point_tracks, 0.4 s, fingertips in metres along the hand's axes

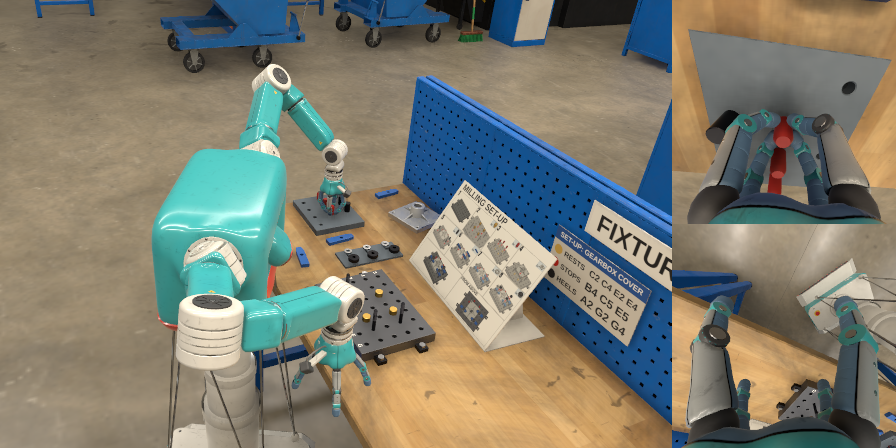R -8 318 1218, -7 85 53, -12 -53 84, 126, tips 0 -73 123, 72 0 123, 0 72 123, -72 0 123. L -16 -47 2048, -6 85 53, -22 50 -83, 15, tips 0 14 123, 15 0 123, 0 -14 123, -14 0 123. Base. Camera 1079, 6 -85 -53
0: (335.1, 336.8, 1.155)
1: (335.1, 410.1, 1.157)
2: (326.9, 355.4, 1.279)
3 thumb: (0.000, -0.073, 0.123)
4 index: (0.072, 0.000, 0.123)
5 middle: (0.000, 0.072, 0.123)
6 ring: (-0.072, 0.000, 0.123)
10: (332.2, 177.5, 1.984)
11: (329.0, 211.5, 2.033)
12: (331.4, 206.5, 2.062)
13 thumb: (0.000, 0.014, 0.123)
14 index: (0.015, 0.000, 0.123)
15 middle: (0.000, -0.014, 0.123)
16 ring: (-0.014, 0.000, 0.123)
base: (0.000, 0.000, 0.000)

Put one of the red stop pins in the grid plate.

0: (335.2, 336.8, 1.155)
1: (335.2, 410.2, 1.157)
2: (326.9, 355.5, 1.279)
10: (332.5, 173.2, 1.974)
11: (329.9, 206.3, 2.029)
12: (331.3, 203.5, 2.046)
13 thumb: (0.000, 0.006, 0.119)
14 index: (0.003, 0.000, 0.117)
15 middle: (0.000, -0.004, 0.117)
16 ring: (-0.003, 0.000, 0.117)
